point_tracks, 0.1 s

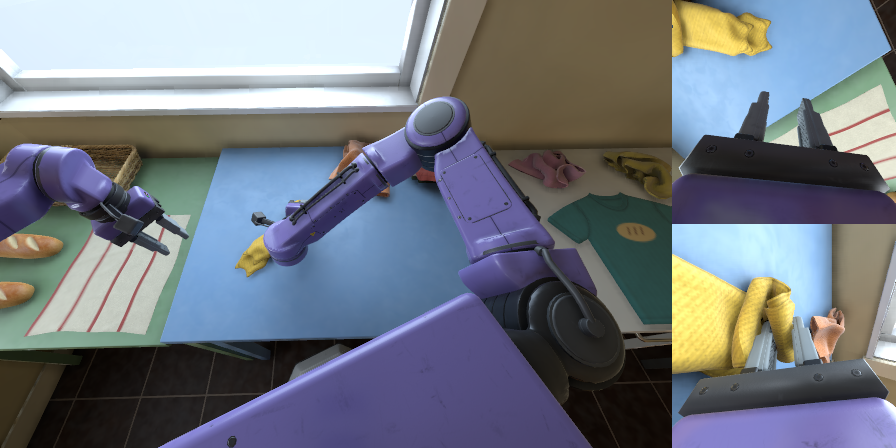R -85 -42 695, 7 -39 92, 5 -92 -39, 24. L -348 35 530, 26 51 82, -70 68 -20, 39. Base. Head -24 57. Camera 1428, 0 -54 -84
0: (295.1, 224.8, 0.585)
1: (304.5, 215.3, 0.704)
2: (304.4, 200.3, 0.687)
10: (115.4, 207.7, 0.432)
11: (159.3, 249.1, 0.524)
12: (182.4, 229.8, 0.536)
base: (0.000, 0.000, 0.000)
head: (-0.419, 1.002)

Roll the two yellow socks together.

0: (294.5, 226.0, 0.579)
1: (304.2, 216.4, 0.698)
2: (304.1, 200.3, 0.680)
10: (115.5, 207.6, 0.432)
11: (159.4, 249.0, 0.524)
12: (182.4, 229.7, 0.536)
